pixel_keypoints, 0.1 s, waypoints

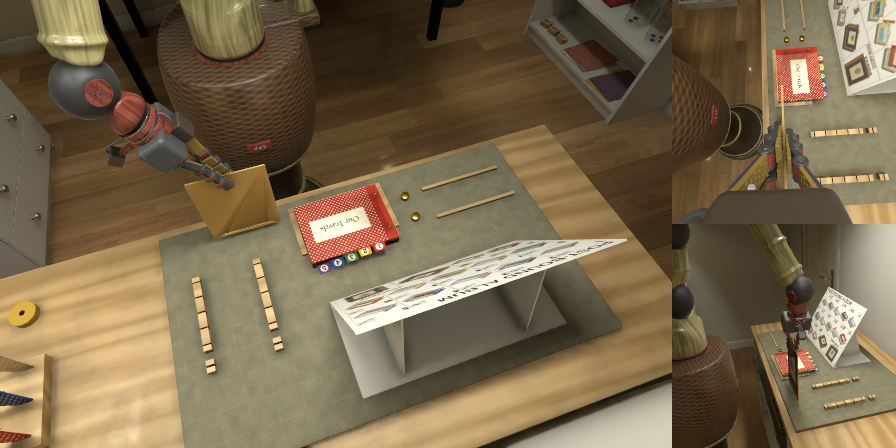R -208 -81 785, 44 35 83, 29 82 -50, 2. Base. Camera 831, -4 -52 -85

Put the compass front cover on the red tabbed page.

R343377479393422477393433482 B500499500
